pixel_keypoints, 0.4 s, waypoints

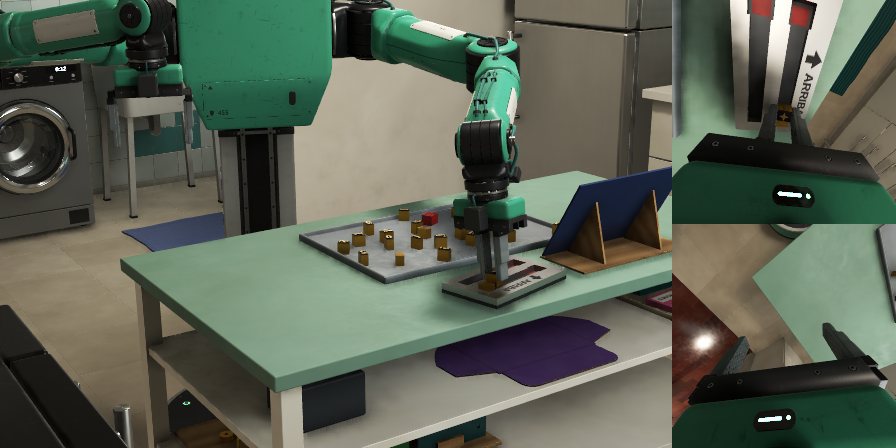R -311 -147 1726, 2 96 29, 99 -6 11, 110. L 254 76 1627, 11 97 20, 69 7 -73, 20. Base. Camera 1450, -2 -96 -29

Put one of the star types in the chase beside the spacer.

R312265500 L654465498661575505651573496 B500500500
